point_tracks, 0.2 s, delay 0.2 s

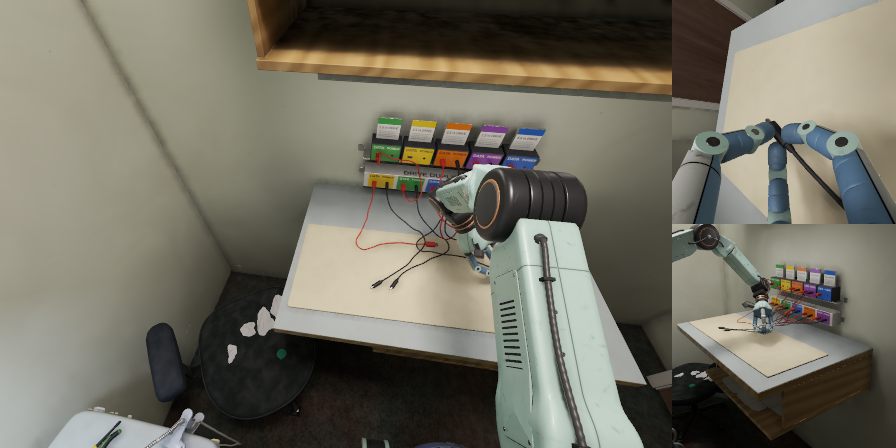R 441 123 769, 61 77 19, -51 20 84, 11, tips 0 -19 147, 11 0 144, -10 -2 143. Base. Head 8 50. Camera 1555, 0 -64 -77
0: (471.7, 234.4, 0.746)
1: (499.7, 267.1, 0.756)
2: (488.7, 267.8, 0.782)
3: (0.000, -0.019, 0.147)
4: (0.011, 0.000, 0.144)
5: (-0.010, -0.002, 0.143)
base: (0.000, 0.000, 0.000)
head: (0.141, 0.871)

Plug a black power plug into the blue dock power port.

0: (471.0, 235.6, 0.750)
1: (498.5, 268.1, 0.761)
2: (488.3, 268.7, 0.785)
3: (0.000, -0.020, 0.147)
4: (-0.008, -0.003, 0.133)
5: (0.009, -0.002, 0.132)
